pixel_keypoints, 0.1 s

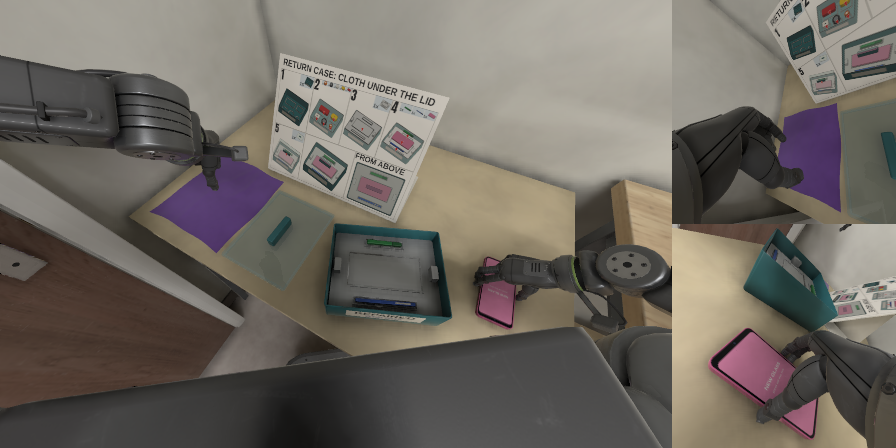R 357 142 522, 0 55 84, -90 -37 24, 72, tips 13 -5 105, 20 82 105, 5 77 105, -8 34 56, -18 33 50. L -225 -94 445, -18 54 82, 17 84 -51, 27, tips 12 -12 104, 12 -66 105, 5 -36 62, -9 -34 55, -18 -33 50. Base. Camera 1348, 0 -54 -84

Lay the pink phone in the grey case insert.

R698562500677605505643584495t501518502i500491501m500493499r500500498l500500498 L361337500379436503381413497t500500500i500500500m500500499r500500500l501500499 B500500500
